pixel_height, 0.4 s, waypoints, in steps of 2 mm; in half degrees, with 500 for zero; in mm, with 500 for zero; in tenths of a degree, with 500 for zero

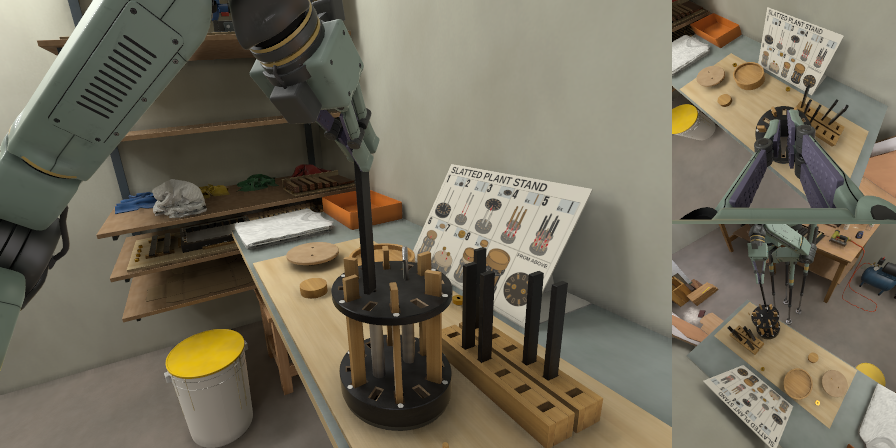R 21 56 453, 37 71 60, 85 0 -53, 8. Base. Camera 1272, -3 31 95, 100 9 0

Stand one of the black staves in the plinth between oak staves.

R362243548499502499492 B500500500
